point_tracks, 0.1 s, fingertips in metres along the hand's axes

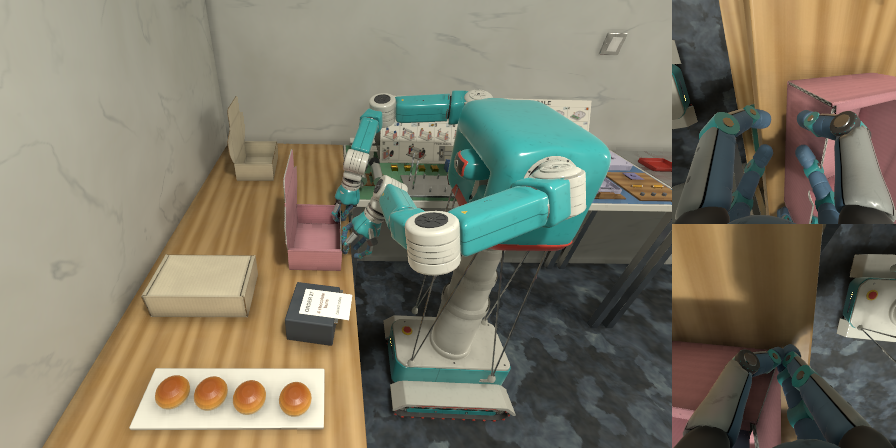R 22 -22 1174, -19 79 58, 70 53 -49, 0, tips 0 -7 124, 7 0 128, 0 -1 125, -22 0 121. L 44 71 992, -45 72 53, -62 17 -76, 37, tips 0 25 123, 25 0 123, 0 -25 123, -25 0 123. Base. Camera 692, 3 -81 -59
0: (348.8, 186.9, 1.104)
1: (339.4, 215.1, 1.178)
2: (343.5, 218.1, 1.169)
3 thumb: (0.000, -0.007, 0.124)
4 index: (0.007, 0.000, 0.128)
5 middle: (0.000, -0.001, 0.125)
6 ring: (-0.022, 0.000, 0.121)
10: (370.9, 217.3, 0.929)
11: (344.3, 249.7, 0.971)
12: (355.8, 245.2, 1.014)
13 thumb: (0.000, 0.025, 0.123)
14 index: (0.025, 0.000, 0.123)
15 middle: (0.000, -0.025, 0.123)
16 ring: (-0.025, 0.000, 0.123)
base: (0.000, 0.000, 0.000)

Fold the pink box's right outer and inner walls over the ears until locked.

0: (349.4, 186.7, 1.104)
1: (339.9, 214.8, 1.179)
2: (344.0, 217.8, 1.169)
3 thumb: (0.000, 0.004, 0.118)
4 index: (-0.017, 0.000, 0.116)
5 middle: (0.000, -0.017, 0.116)
6 ring: (-0.017, 0.000, 0.119)
10: (370.9, 217.3, 0.929)
11: (344.3, 249.6, 0.971)
12: (355.8, 245.2, 1.014)
16 ring: (-0.026, 0.000, 0.123)
